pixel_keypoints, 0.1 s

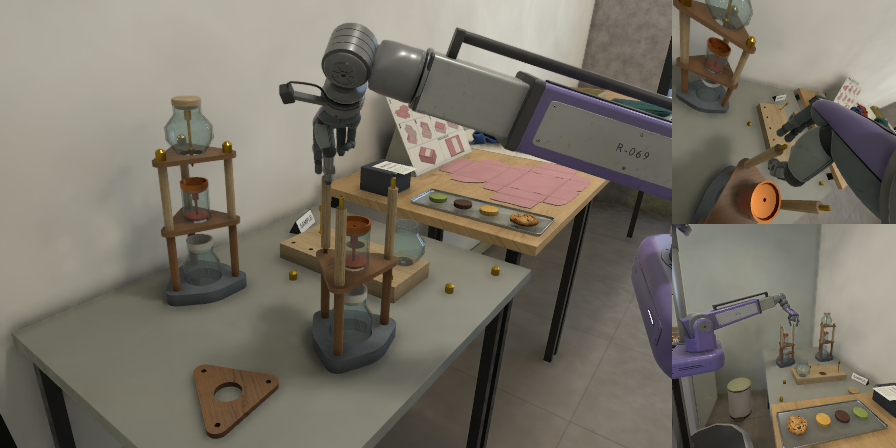R -18 -91 876, -2 91 41, -16 -41 90, 36, tips 15 23 122, 24 73 124, 6 73 123, -9 31 78, -18 32 70. Base. Camera 587, 2 -92 -40

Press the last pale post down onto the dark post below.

R492292483494409479488393489t500495500i500503500m500504500r500500499l500500501 B500500500
